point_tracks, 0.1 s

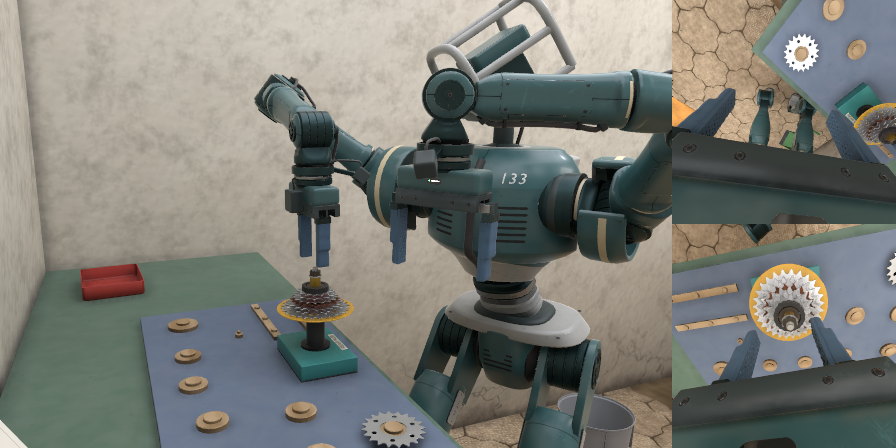R -38 52 956, 0 98 20, 43 18 -89, 62. L 133 49 723, -1 98 20, -78 -14 61, 110. Base. Camera 445, 0 -98 -20
0: (312.0, 183.4, 0.932)
1: (303.8, 248.3, 0.993)
2: (322.7, 259.3, 0.920)
10: (443.2, 167.4, 0.698)
11: (395.3, 252.4, 0.762)
12: (486.2, 270.3, 0.683)
base: (0.000, 0.000, 0.000)

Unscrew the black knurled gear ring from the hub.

0: (313.6, 187.5, 0.929)
1: (308.3, 252.3, 0.991)
2: (321.1, 264.0, 0.914)
10: (443.2, 166.9, 0.698)
11: (395.3, 251.8, 0.762)
12: (486.1, 269.7, 0.683)
